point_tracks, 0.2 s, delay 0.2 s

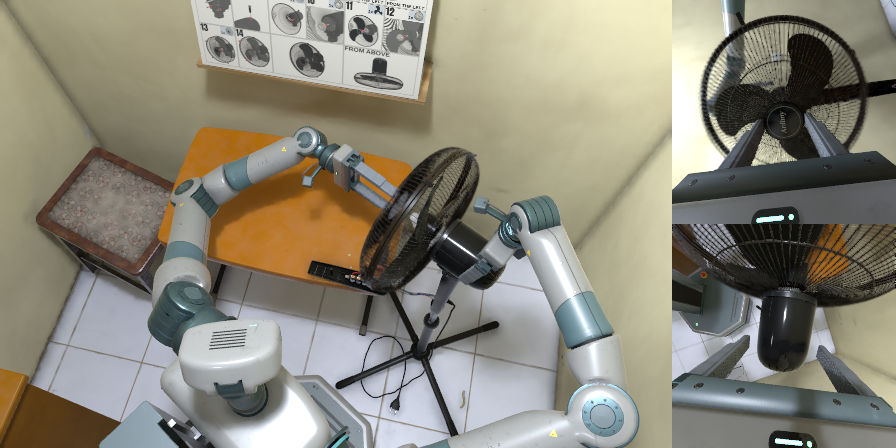R 318 69 1323, -12 31 94, 64 -70 31, 125. L 134 -52 1434, 76 58 -29, 2 43 90, 77. Base. Camera 2259, -3 -44 -90
0: (503.6, 239.3, 1.209)
1: (463.1, 279.4, 1.300)
2: (501.2, 231.2, 1.345)
10: (352.5, 172.5, 1.469)
11: (390.9, 210.1, 1.478)
12: (393.4, 191.0, 1.390)
base: (0.000, 0.000, 0.000)

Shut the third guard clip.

0: (491.2, 247.2, 1.124)
1: (457.9, 274.5, 1.228)
2: (480.5, 245.3, 1.250)
10: (352.9, 173.2, 1.469)
11: (391.3, 209.8, 1.474)
12: (393.7, 193.0, 1.395)
